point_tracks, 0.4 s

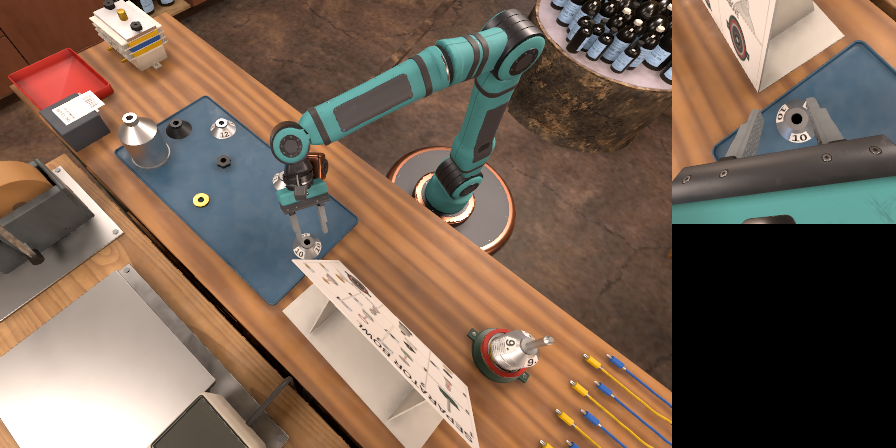R -59 19 878, 19 89 42, -92 31 -24, 54. Base. Camera 874, 8 -46 -88
0: (299.5, 185.3, 0.827)
1: (324.9, 226.1, 0.887)
2: (296.5, 235.7, 0.869)
base: (0.000, 0.000, 0.000)

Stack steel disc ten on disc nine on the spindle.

0: (294.8, 191.2, 0.845)
1: (319.7, 230.9, 0.904)
2: (291.8, 240.3, 0.887)
